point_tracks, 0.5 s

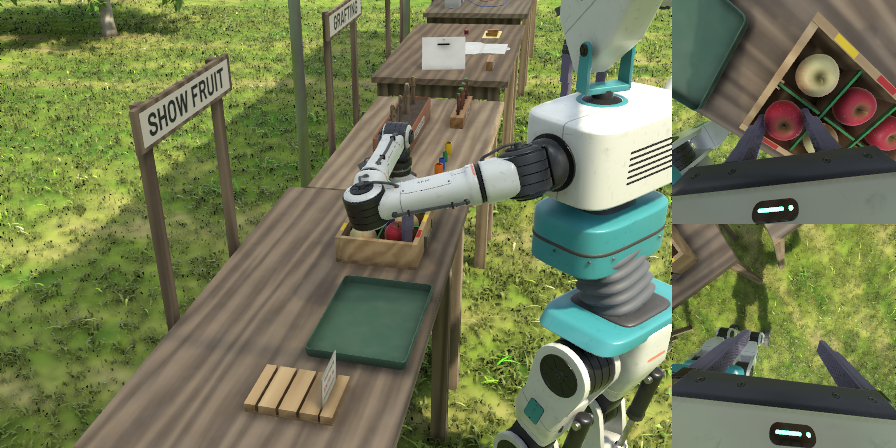R 650 -356 1979, 4 89 45, 82 -29 50, 128. L 154 27 1854, 5 89 45, -48 -37 80, 66. Base. Camera 926, -4 -89 -45
0: (586.7, 42.3, 1.925)
1: (563.1, 93.6, 1.942)
2: (600.0, 82.3, 2.016)
10: (396.8, 189.3, 1.800)
11: (388.1, 227.2, 1.888)
12: (407.1, 240.6, 1.820)
base: (0.000, 0.000, 0.000)

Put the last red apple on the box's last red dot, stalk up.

0: (586.8, 42.3, 1.925)
1: (563.2, 93.6, 1.942)
2: (600.1, 82.3, 2.016)
10: (396.8, 197.0, 1.811)
11: (388.6, 234.7, 1.897)
12: (406.4, 247.5, 1.832)
